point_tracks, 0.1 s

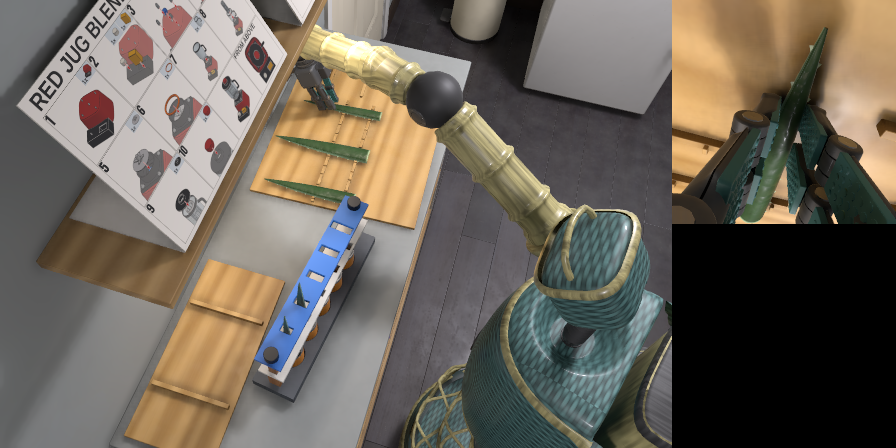R -25 -344 1757, 35 57 74, 28 -82 50, 17. Base. Camera 2223, 0 -52 -86
0: (309.4, 67.5, 1.668)
1: (324.0, 104.7, 1.747)
2: (327.8, 95.1, 1.766)
base: (0.000, 0.000, 0.000)

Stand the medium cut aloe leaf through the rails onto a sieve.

0: (315.1, 63.4, 1.649)
1: (325.3, 101.2, 1.734)
2: (329.0, 91.8, 1.752)
